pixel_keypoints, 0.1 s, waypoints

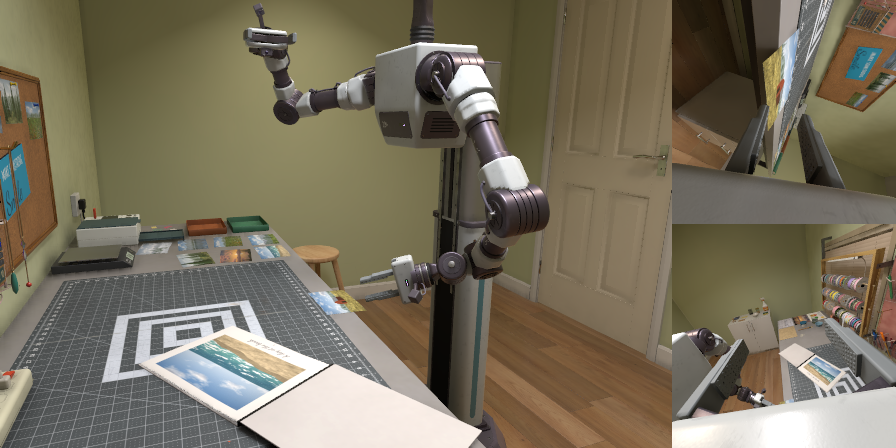R -166 -487 1239, 26 28 -92, -96 1 -27, 104. L 69 167 1208, -95 26 19, -29 -94 -17, 38. Camera 455, 0 -98 -22

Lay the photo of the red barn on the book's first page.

R429224501459222501411215501 L568594506520593506525624506
